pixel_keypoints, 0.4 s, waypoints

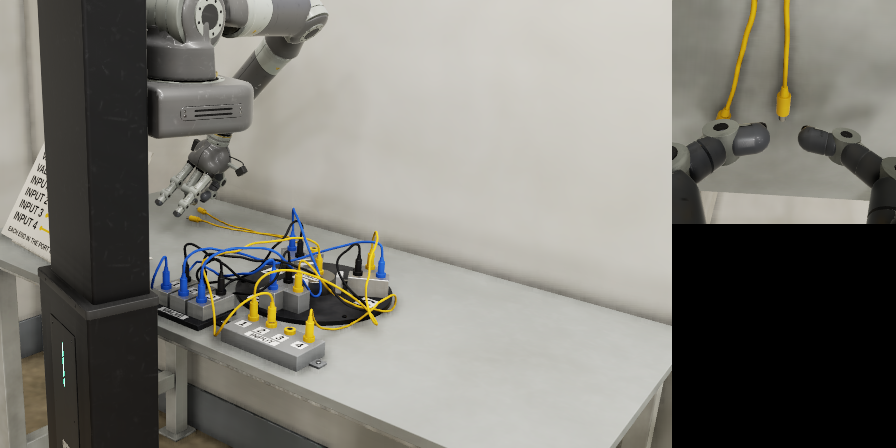R -360 -58 2077, -34 85 39, -47 21 -86, 22, tips 0 -24 158, 30 125 157, 0 22 160, -30 124 158. Base. Camera 636, 6 -95 -30

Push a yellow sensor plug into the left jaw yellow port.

R375421503366478501358482504t500500500i500500501m500501500r500500499 B500500500
